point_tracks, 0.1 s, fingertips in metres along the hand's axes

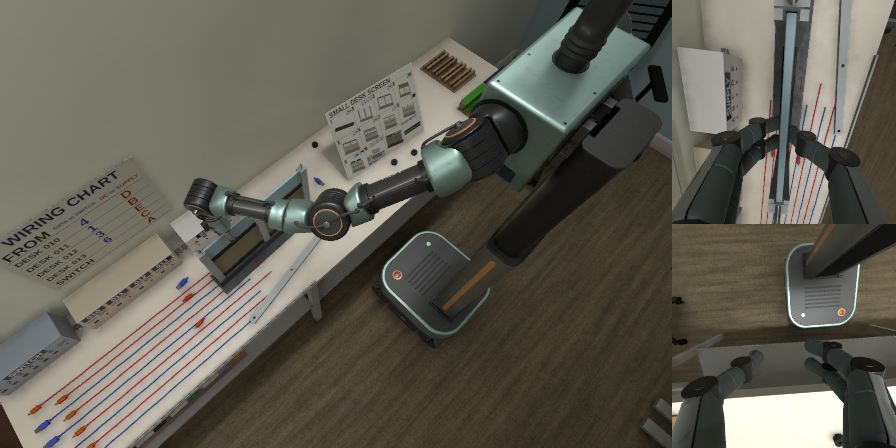R 579 -230 1431, 1 49 87, -73 59 -33, 45, tips 0 -31 145, 12 30 146, -12 30 146. L -325 29 1119, -3 39 92, 73 64 -25, 2, tips 0 10 145, 12 -9 147, -12 -9 146. Base. Camera 1271, 0 -44 -90
0: (499.9, 140.6, 1.327)
1: (493.2, 157.7, 1.442)
2: (483.0, 167.0, 1.420)
3 thumb: (0.000, -0.031, 0.145)
4 index: (0.012, 0.030, 0.146)
5 middle: (-0.012, 0.030, 0.146)
10: (214.3, 216.0, 1.009)
11: (227.4, 235.0, 1.116)
12: (222.6, 230.3, 1.122)
13 thumb: (0.000, 0.010, 0.145)
14 index: (0.012, -0.009, 0.147)
15 middle: (-0.012, -0.009, 0.146)
base: (0.000, 0.000, 0.000)

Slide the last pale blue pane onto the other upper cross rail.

0: (499.9, 140.6, 1.327)
1: (493.2, 157.7, 1.442)
2: (482.9, 167.0, 1.420)
3 thumb: (0.000, -0.032, 0.145)
4 index: (0.012, 0.031, 0.146)
5 middle: (-0.012, 0.031, 0.146)
10: (214.3, 215.8, 1.008)
11: (227.2, 234.7, 1.116)
12: (222.8, 230.4, 1.121)
13 thumb: (0.000, 0.008, 0.144)
14 index: (0.012, -0.007, 0.146)
15 middle: (-0.012, -0.008, 0.145)
